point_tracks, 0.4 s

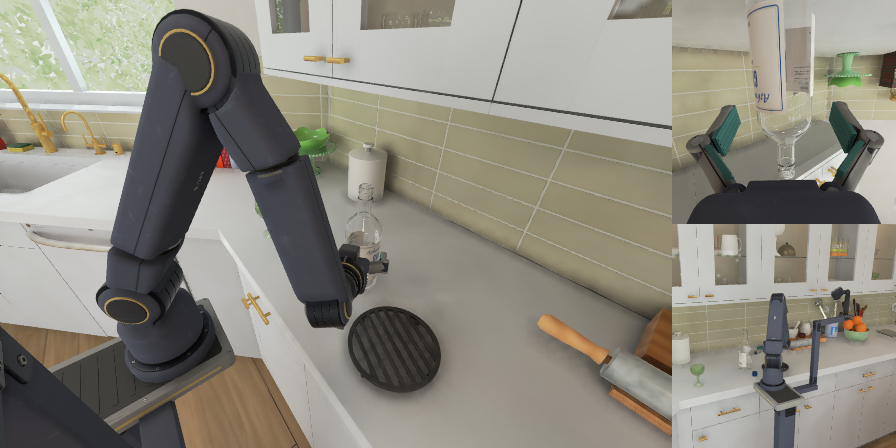R 46 61 581, 25 -22 94, -97 -15 22, 96. Camera 512, 0 -83 -56
0: (344.6, 274.2, 0.467)
1: (383.9, 256.5, 0.568)
2: (330.4, 247.4, 0.593)

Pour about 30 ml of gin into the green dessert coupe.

0: (351.0, 263.9, 0.518)
1: (386.2, 249.5, 0.618)
2: (336.8, 241.3, 0.644)
